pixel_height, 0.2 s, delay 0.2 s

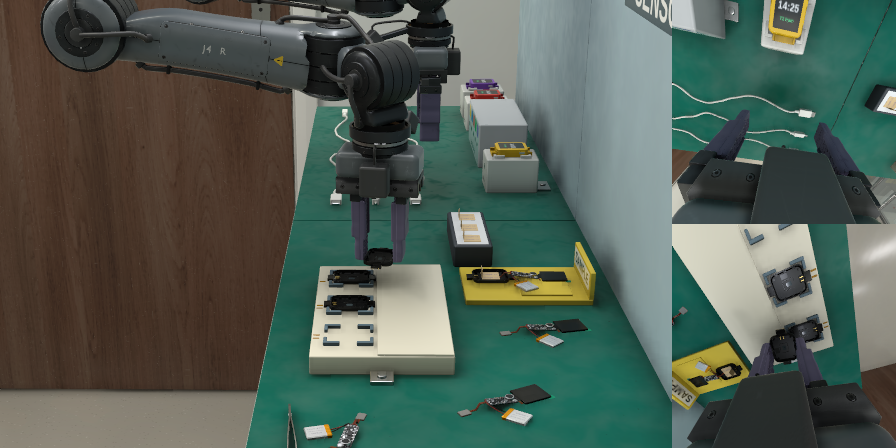R 47 457 1141, 0 100 1, -98 0 22, 34. L 135 412 1535, 0 100 0, -3 0 -100, 94. Base. Camera 521, 0 35 94, 100 1 0

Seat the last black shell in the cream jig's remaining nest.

R365271064499576501490 L427123109 B500500500
